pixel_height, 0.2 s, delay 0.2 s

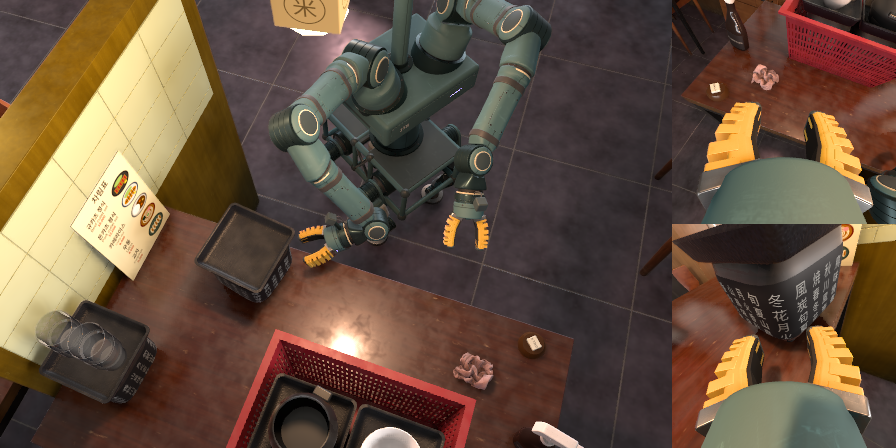R -131 1406 630, -93 28 -23, -22 4 97, 48. L 257 1248 566, -9 56 -82, -99 0 11, 48. Camera 1488, -3 89 45, 100 4 0

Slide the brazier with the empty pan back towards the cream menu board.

R293254061505500503499 L464242241500500500499
